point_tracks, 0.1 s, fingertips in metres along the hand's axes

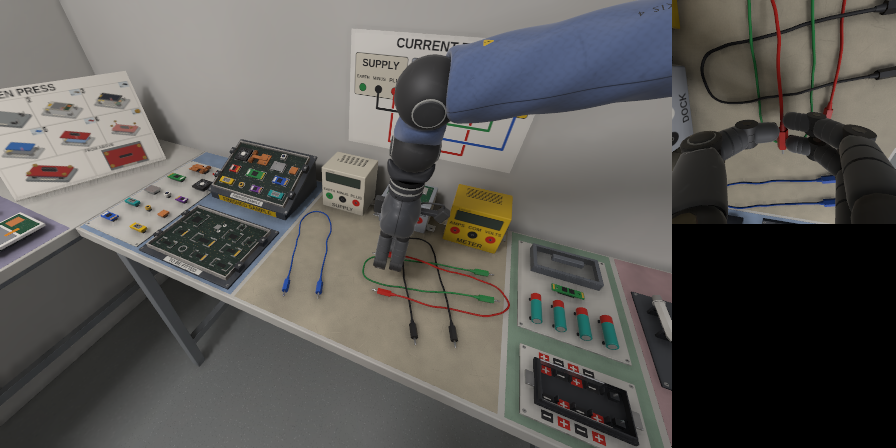R 118 71 652, -2 72 69, -32 65 -69, 5, tips 0 -17 159, 15 8 160, -15 13 160. Camera 529, 0 -76 -65
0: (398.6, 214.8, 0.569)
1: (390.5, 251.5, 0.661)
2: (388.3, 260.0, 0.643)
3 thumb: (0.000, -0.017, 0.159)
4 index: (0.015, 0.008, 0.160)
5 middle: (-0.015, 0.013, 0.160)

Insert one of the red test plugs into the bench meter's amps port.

0: (413.8, 209.5, 0.543)
1: (400.8, 243.3, 0.643)
2: (397.2, 249.9, 0.632)
3 thumb: (0.000, -0.014, 0.157)
4 index: (0.015, 0.005, 0.159)
5 middle: (-0.015, 0.012, 0.159)
